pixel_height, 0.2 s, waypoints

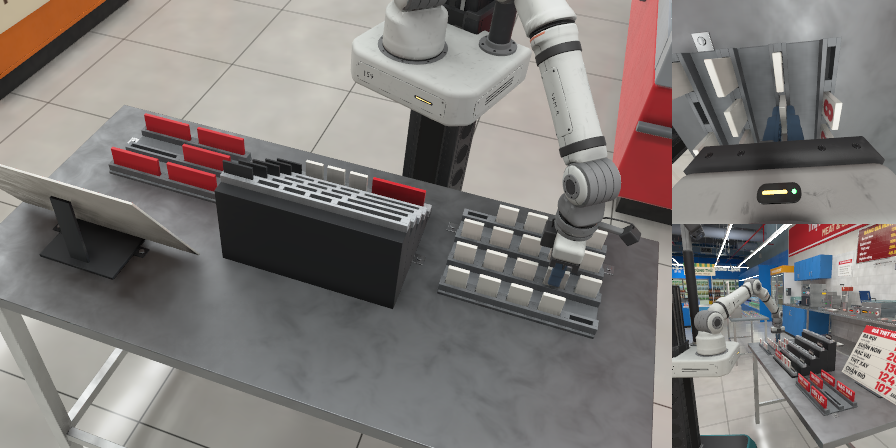R 425 918 815, 0 100 -1, -34 -1 -94, 7. Base. Camera 957, 2 70 71, 100 -3 0

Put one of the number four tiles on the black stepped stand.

R559262075500500500493 B500500500
